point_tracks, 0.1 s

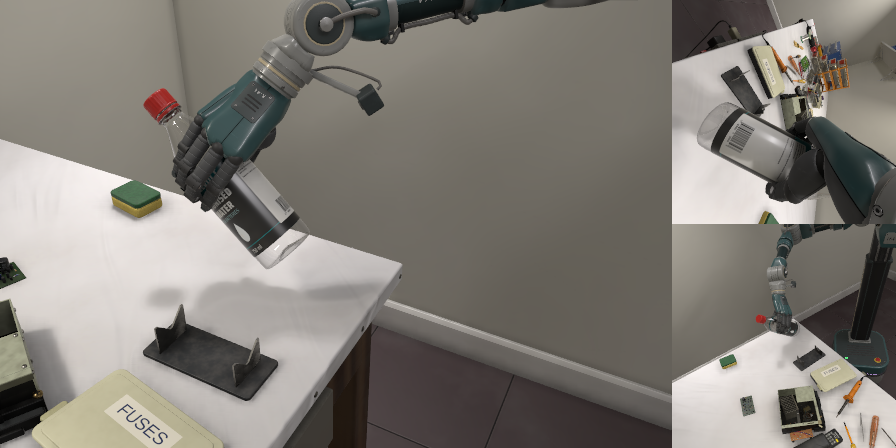R -138 -50 781, -42 58 70, -46 53 -72, 61, tips 15 9 125, 21 85 126, 4 85 125, -12 84 122, -27 87 109. Camera 538, 0 -83 -56
0: (254.6, 113.4, 0.698)
1: (241.0, 166.8, 0.810)
2: (202.1, 198.6, 0.752)
3: (0.015, 0.009, 0.125)
4: (0.021, 0.085, 0.126)
5: (0.004, 0.085, 0.125)
6: (-0.012, 0.084, 0.122)
7: (-0.027, 0.087, 0.109)

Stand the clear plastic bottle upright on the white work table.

0: (251.0, 120.7, 0.699)
1: (221.7, 165.3, 0.806)
2: (189.5, 190.5, 0.758)
3: (0.015, 0.020, 0.125)
4: (0.021, 0.079, 0.126)
5: (0.004, 0.083, 0.125)
